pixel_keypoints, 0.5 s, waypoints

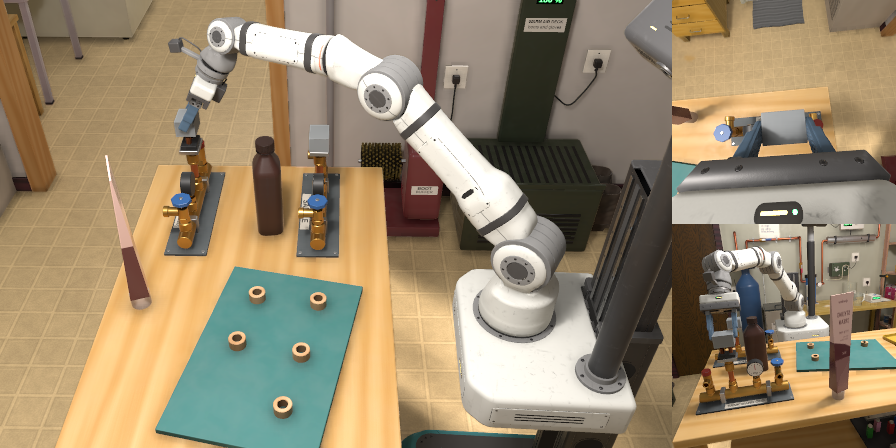R -328 -235 1534, -50 66 56, 2 -64 77, 57. Base. Camera 1035, 0 -77 -64

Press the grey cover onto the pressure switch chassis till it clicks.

R381296503352365508358338500 B500500500
